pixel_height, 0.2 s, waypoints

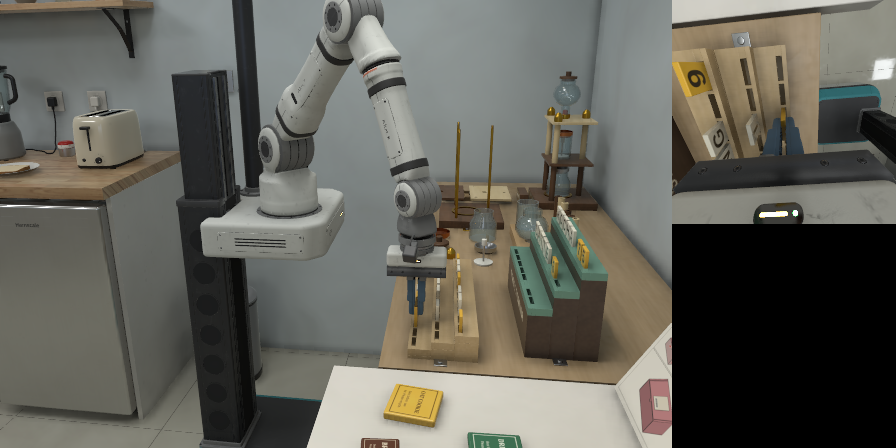R 143 521 1063, 0 100 0, -98 0 18, 5. Base. Camera 577, -1 31 95, 100 3 0

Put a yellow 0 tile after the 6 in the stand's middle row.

R416287096500500500495 B500500500
